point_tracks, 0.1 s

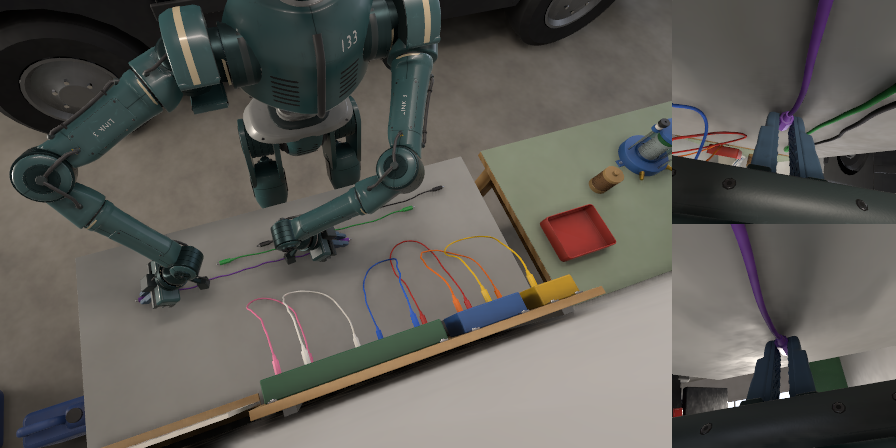R -477 183 922, -71 46 54, 31 88 -36, 9. L 17 45 1010, 64 9 76, -31 -88 36, 12. Base. Camera 1760, 5 -39 -92
0: (167.2, 277.6, 0.857)
1: (144.4, 290.3, 0.927)
2: (145.9, 301.5, 0.916)
10: (311.0, 236.8, 0.918)
11: (339.4, 234.2, 1.015)
12: (343.0, 244.5, 1.004)
base: (0.000, 0.000, 0.000)

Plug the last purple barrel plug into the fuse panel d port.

0: (167.3, 277.7, 0.857)
1: (144.7, 292.1, 0.925)
2: (145.7, 299.9, 0.918)
10: (311.6, 237.1, 0.920)
11: (340.5, 236.4, 1.015)
12: (342.8, 242.9, 1.008)
